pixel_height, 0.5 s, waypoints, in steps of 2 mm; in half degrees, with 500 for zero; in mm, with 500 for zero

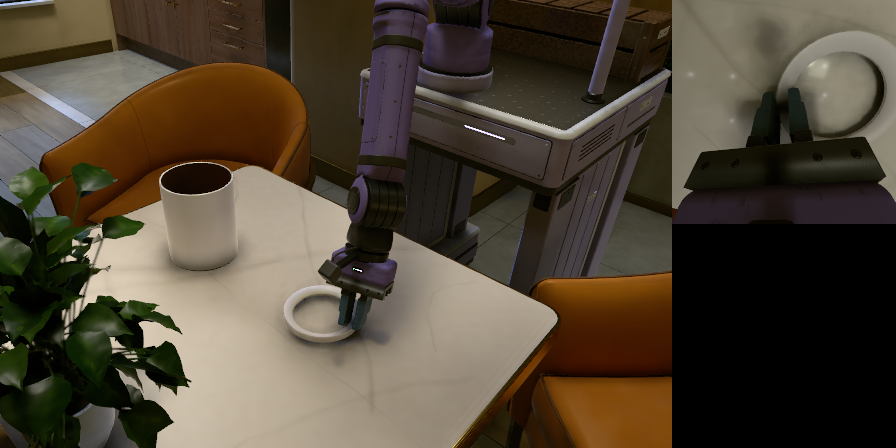R 48 597 670, -15 93 -33, -91 0 41, 13. Camera 1378, 2 53 85, 100 -4 0

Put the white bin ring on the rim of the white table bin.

R324236455500513500487
